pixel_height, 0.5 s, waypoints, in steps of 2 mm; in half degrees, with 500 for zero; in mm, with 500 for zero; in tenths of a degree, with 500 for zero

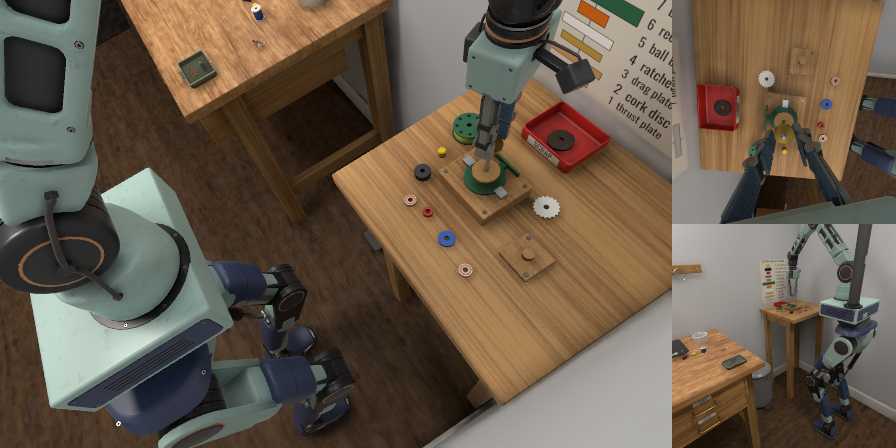R 128 518 390, 0 100 -1, -62 -1 -79, 32. Base. Camera 1479, -17 87 46, 98 19 0

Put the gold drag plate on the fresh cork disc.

R487160450500500500492 B500500500
